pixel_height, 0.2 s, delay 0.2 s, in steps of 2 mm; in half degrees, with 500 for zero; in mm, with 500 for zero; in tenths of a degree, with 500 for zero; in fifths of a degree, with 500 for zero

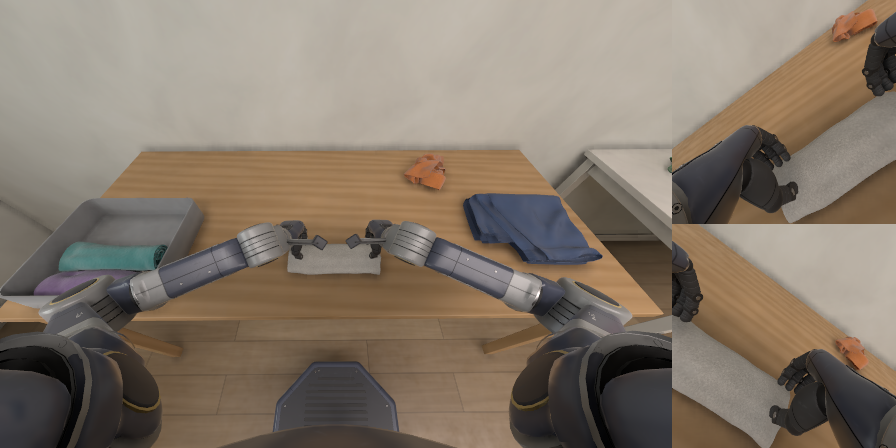R 101 547 344, -9 100 2, -4 -3 100, 30, tips 15 24 125, 21 69 125, 4 69 125, -13 70 122, -28 72 110. L -99 548 341, 9 100 2, -4 3 -100, 30, tips 15 -24 124, 21 -69 125, 4 -69 125, -13 -70 121, -28 -72 109. Base. Head 0 52. Camera 1422, 0 79 62, 100 0 0

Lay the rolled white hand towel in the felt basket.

R369247437499499499521t500486500i500515500m500515500r500514500l501514500 L301248437499500500522t501515500i500485500m500485500r500485500l500485500 B500500500 E501500
